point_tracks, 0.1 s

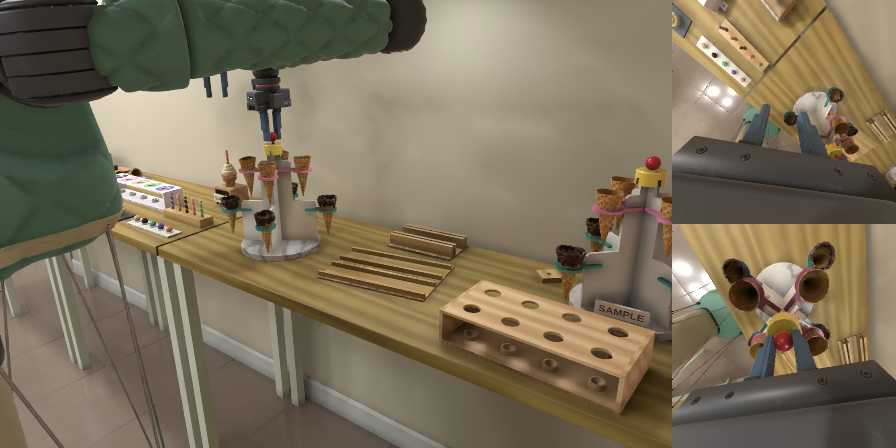R -172 -238 1394, 5 94 34, 74 -26 62, 24. L -356 -392 1545, 4 94 33, 99 1 -14, 39. Base. Camera 555, -4 -94 -33
0: (267.1, 89.2, 1.353)
1: (264.5, 136.1, 1.380)
2: (277.8, 133.5, 1.408)
10: (211.3, 50.2, 1.505)
11: (225.4, 92.1, 1.541)
12: (206.7, 92.6, 1.550)
base: (0.000, 0.000, 0.000)

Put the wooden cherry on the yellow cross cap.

0: (267.5, 94.0, 1.358)
1: (268.6, 140.0, 1.392)
2: (274.6, 138.8, 1.404)
10: (211.4, 50.0, 1.506)
11: (225.5, 92.0, 1.541)
12: (206.8, 92.5, 1.550)
